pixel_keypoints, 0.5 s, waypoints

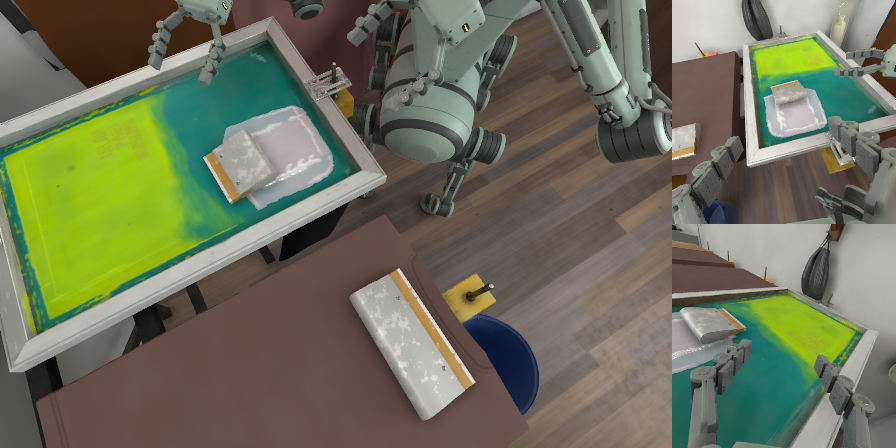R -289 -286 667, -33 94 1, -94 -33 12, 91. L 50 -225 538, -74 48 47, -41 -88 25, 116. Camera 1332, 0 -37 -93

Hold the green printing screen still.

R334184469324293492287254513 L525219576451265559493356557
